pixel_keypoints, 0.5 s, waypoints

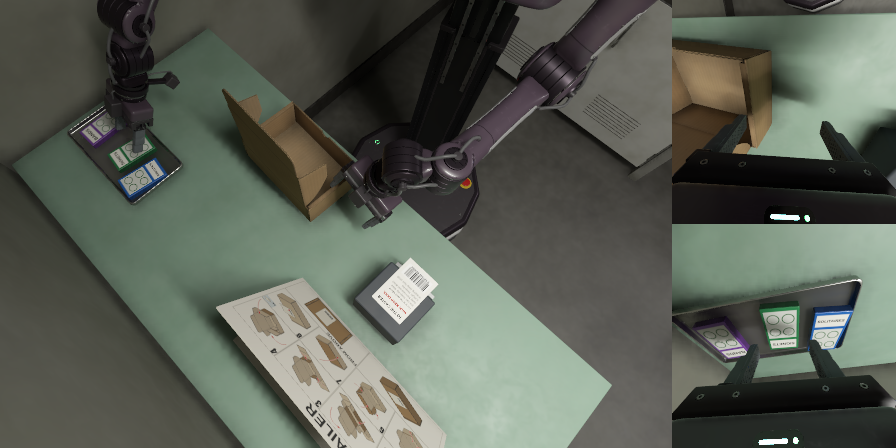R -469 -200 950, -37 58 73, 63 73 -26, 67. L 34 -44 883, -37 27 89, 61 79 2, 100. Base. Camera 902, 1 -34 -94

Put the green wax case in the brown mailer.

R297328547 L541438500 B500500500
